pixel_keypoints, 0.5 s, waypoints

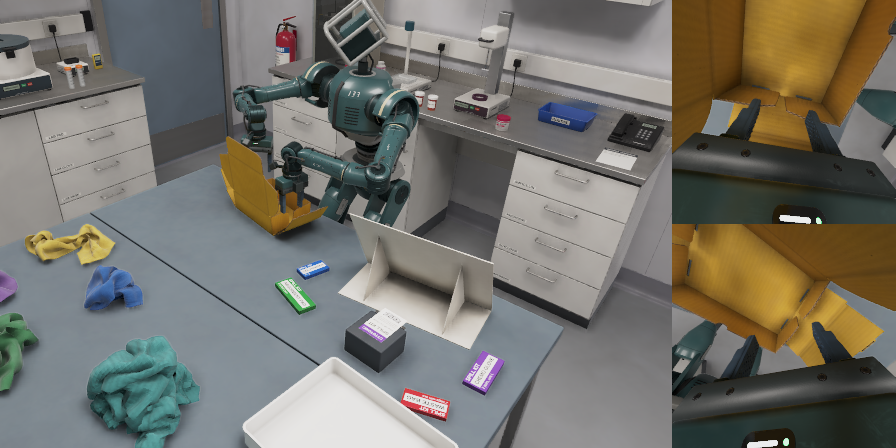R -291 -211 1973, -4 85 53, -100 -7 3, 75. L -158 -62 1875, -6 85 53, 75 -31 58, 63. Base. Camera 1028, 4 -85 -53

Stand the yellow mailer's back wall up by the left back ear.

R409360525416406521404401528 L454432502465470504444483501 B500500500
